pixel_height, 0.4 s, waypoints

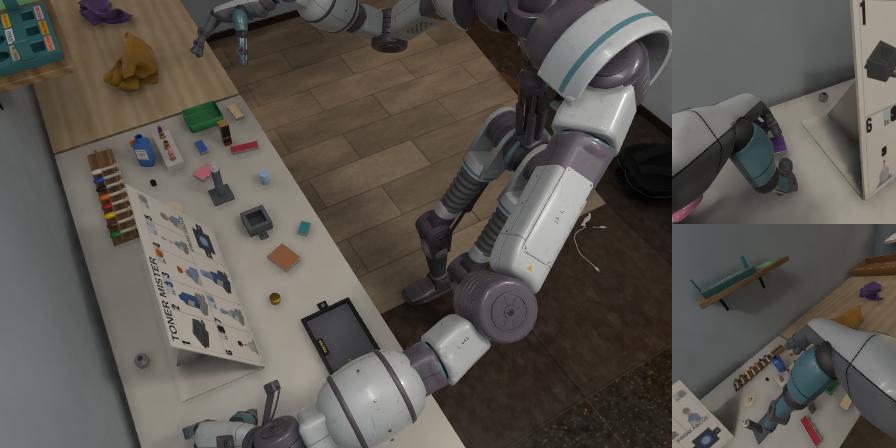R -291 844 1159, -28 64 -71, -90 8 43, 119, tips 21 -14 152, 30 130 154, 6 130 155. L -220 1123 316, -12 87 49, 97 -1 24, 27, tips 24 -25 134, 25 -91 135, 8 -54 93. Base. Camera 1166, 1 81 59, 100 -1 0

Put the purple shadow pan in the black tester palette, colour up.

R219053322 L208433040472501493501t501500500i500500500m500501499 B500500500
